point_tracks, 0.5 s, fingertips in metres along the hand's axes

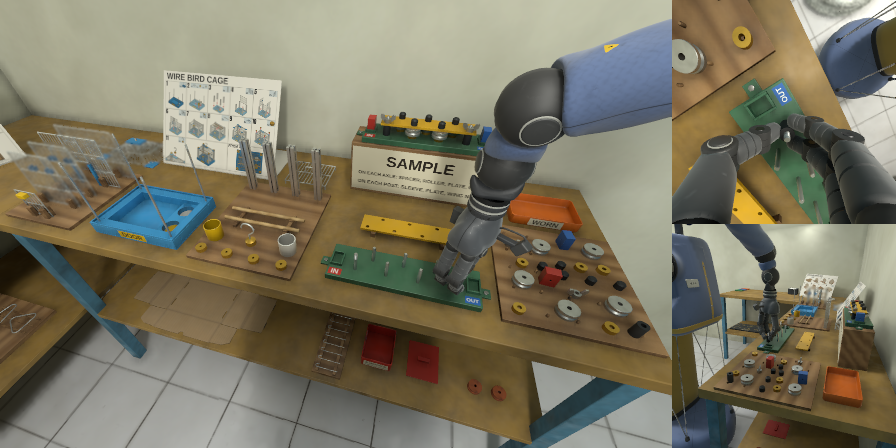R 249 108 623, 0 75 67, -77 43 -48, 6, tips 0 -15 177, 15 13 178, -15 14 178. Camera 544, 0 -74 -67
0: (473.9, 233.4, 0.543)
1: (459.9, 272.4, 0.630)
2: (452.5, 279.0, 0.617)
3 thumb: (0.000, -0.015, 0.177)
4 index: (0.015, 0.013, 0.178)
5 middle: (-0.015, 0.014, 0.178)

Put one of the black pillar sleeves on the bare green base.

0: (471.9, 238.1, 0.551)
1: (457.5, 276.7, 0.636)
2: (451.9, 281.7, 0.626)
3 thumb: (0.000, -0.009, 0.174)
4 index: (0.015, 0.009, 0.177)
5 middle: (-0.015, 0.007, 0.176)
